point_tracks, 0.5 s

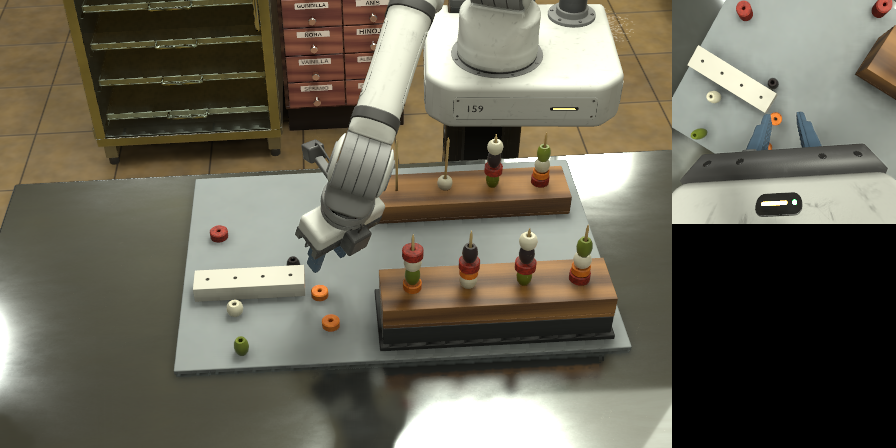R -12 44 1406, -19 51 84, 78 -44 44, 35. Camera 1930, -4 -76 -65
0: (343.2, 209.6, 1.305)
1: (311.0, 263.4, 1.393)
2: (341.9, 245.6, 1.418)

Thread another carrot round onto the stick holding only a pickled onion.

0: (336.8, 231.5, 1.316)
1: (304.2, 285.0, 1.402)
2: (333.6, 265.8, 1.428)
